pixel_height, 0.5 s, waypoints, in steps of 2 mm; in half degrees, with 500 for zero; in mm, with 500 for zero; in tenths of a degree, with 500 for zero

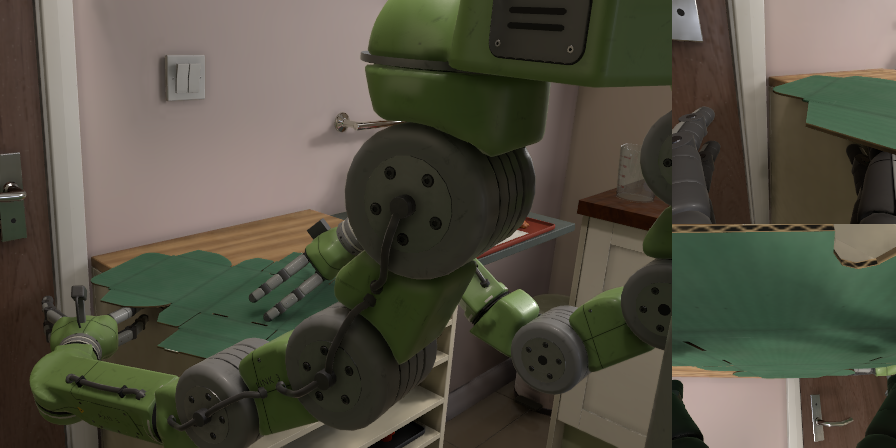R -65 442 1073, -68 68 26, -35 0 -94, 126, tips 18 -101 127, 18 102 128, -18 102 129, -18 -102 129. L -366 482 1038, -18 3 98, 98 0 18, 126, tips 18 73 147, 18 -73 147, -18 -73 147, -18 73 147. Base. Camera 1327, 1 29 96, 100 -5 0

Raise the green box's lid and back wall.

R280296436499499500500t502503502i500507493m500500500r500500500 L100271457501508500500t500500500i500500500m500500500r500500500
